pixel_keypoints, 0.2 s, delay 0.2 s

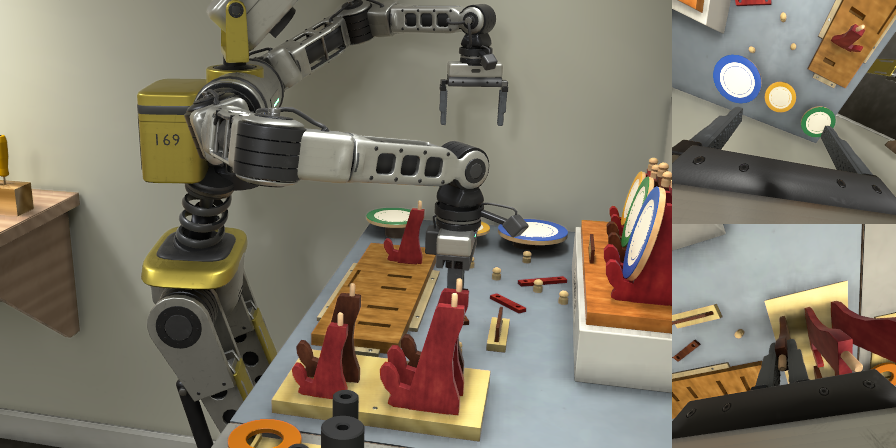R 176 116 1252, 0 95 31, -25 30 -92, 11. L 291 -224 1813, -1 95 31, -100 -2 5, 110. Base. Camera 640, 0 -95 -31

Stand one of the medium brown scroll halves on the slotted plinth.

R617465517614575512613583521 L637259500 B500500500
